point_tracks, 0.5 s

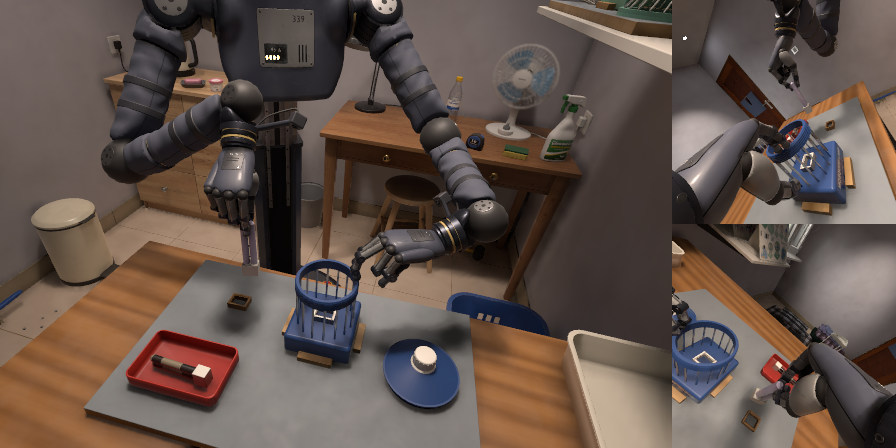R -159 6 654, -1 87 49, -7 49 -87, 0, tips 15 35 124, 16 54 126, 6 44 64, -10 41 57, -22 41 52. L 64 95 673, -55 75 38, 81 36 47, 47, tips 15 -16 124, 23 -78 126, 6 -78 125, -10 -41 66, -21 -39 59. Base. Camera 614, 6 -82 -57
0: (237.1, 162.0, 0.595)
1: (247.0, 223.7, 0.662)
2: (243.9, 229.3, 0.645)
3: (0.015, 0.035, 0.124)
4: (0.016, 0.054, 0.126)
5: (0.006, 0.044, 0.064)
6: (-0.010, 0.041, 0.057)
7: (-0.022, 0.041, 0.052)
10: (411.1, 226.1, 0.628)
11: (383.8, 280.3, 0.689)
12: (355.6, 269.6, 0.658)
13: (0.015, -0.016, 0.124)
14: (0.023, -0.078, 0.126)
15: (0.006, -0.078, 0.125)
16: (-0.010, -0.041, 0.066)
17: (-0.021, -0.039, 0.059)
base: (0.000, 0.000, 0.000)

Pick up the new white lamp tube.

0: (289.2, 141.4, 0.540)
1: (294.1, 210.9, 0.608)
2: (294.4, 216.7, 0.591)
3: (0.016, 0.042, 0.122)
4: (0.017, 0.046, 0.123)
6: (-0.010, 0.043, 0.056)
7: (-0.021, 0.040, 0.052)
10: (411.5, 228.2, 0.631)
11: (381.9, 280.8, 0.690)
12: (359.9, 272.9, 0.665)
14: (0.024, -0.077, 0.125)
15: (0.006, -0.069, 0.123)
